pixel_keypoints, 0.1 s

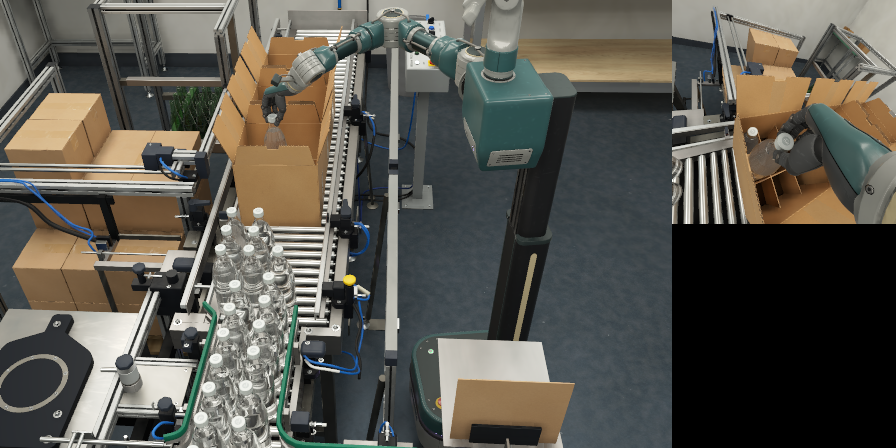R -185 -308 1999, -13 84 52, -71 -44 54, 17, tips 15 32 124, 21 65 125, 4 64 125, -12 58 121, -28 61 109. Base. Camera 1436, -3 -76 -65

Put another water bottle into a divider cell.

R440288501440347503435344499t503523491i499483494m501490496r500500500 B500500500
